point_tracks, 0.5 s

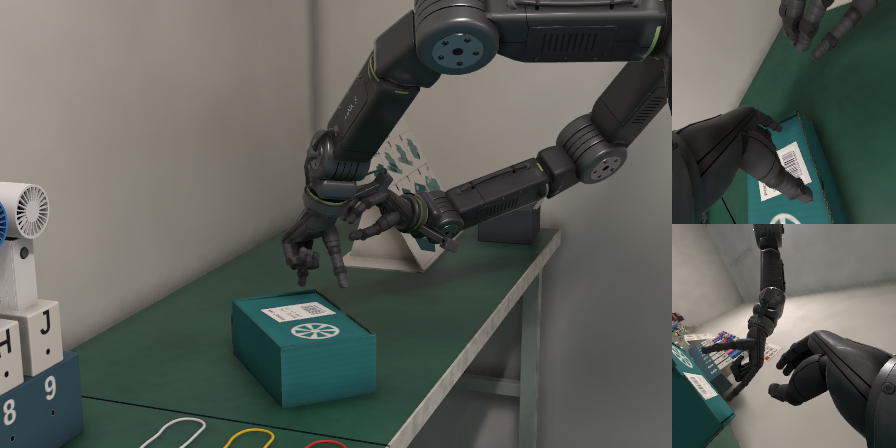R 26 3 1640, -75 49 -44, -18 -79 -59, 20, tips 13 23 104, 18 56 106, 4 55 105, -11 56 102, -23 58 91. L -21 81 1548, 14 99 9, 63 -2 -78, 58, tips 13 9 104, 13 -87 104, 5 -37 62, -8 -33 56, -18 -32 51. Base. Camera 1369, -1 -97 -24
0: (409.3, 187.4, 1.692)
1: (354.5, 235.3, 1.652)
2: (350.1, 214.5, 1.628)
3: (0.013, 0.023, 0.104)
4: (0.018, 0.056, 0.106)
5: (0.004, 0.055, 0.105)
6: (-0.011, 0.056, 0.102)
7: (-0.023, 0.058, 0.091)
10: (308.4, 196.9, 1.538)
11: (337.3, 279.9, 1.518)
12: (304.1, 278.9, 1.579)
13: (0.013, 0.009, 0.104)
14: (0.013, -0.087, 0.104)
15: (0.005, -0.037, 0.062)
16: (-0.008, -0.033, 0.056)
17: (-0.018, -0.032, 0.051)
base: (0.000, 0.000, 0.000)

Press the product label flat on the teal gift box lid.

0: (409.3, 187.4, 1.692)
1: (354.5, 235.4, 1.652)
2: (350.1, 214.5, 1.628)
3: (0.012, 0.023, 0.104)
10: (309.2, 203.0, 1.540)
11: (330.2, 285.6, 1.534)
12: (312.3, 284.9, 1.567)
13: (0.013, -0.018, 0.095)
14: (0.014, -0.060, 0.092)
15: (0.005, -0.037, 0.060)
16: (-0.008, -0.033, 0.054)
17: (-0.018, -0.033, 0.049)
